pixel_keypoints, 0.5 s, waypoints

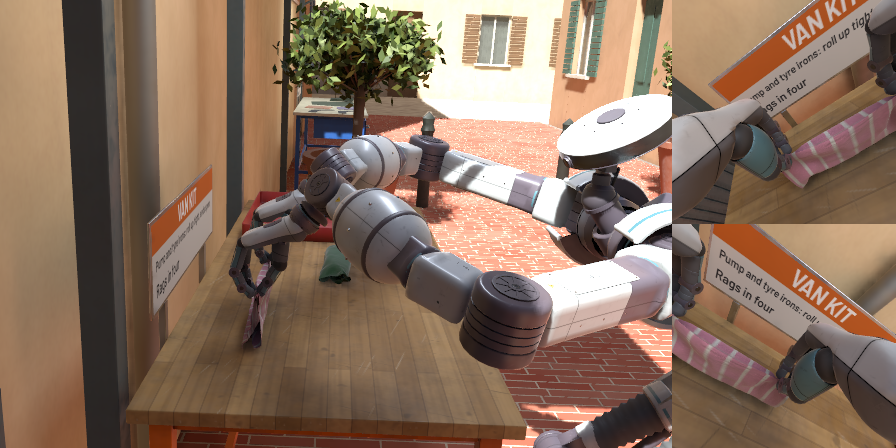R -158 75 1589, -17 95 25, -99 -17 -4, 0, tips 21 50 152, 30 69 154, 6 65 152. L -161 130 1375, -18 95 25, 98 17 4, 0, tips 22 -49 152, 30 -69 154, 6 -69 153. Base. Camera 1459, 4 -97 -26

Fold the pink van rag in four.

R460494506457568506449566506t502514495i499489496m500500500 L451534507450619506441616507t501489496i500509497m500503499 B500500500
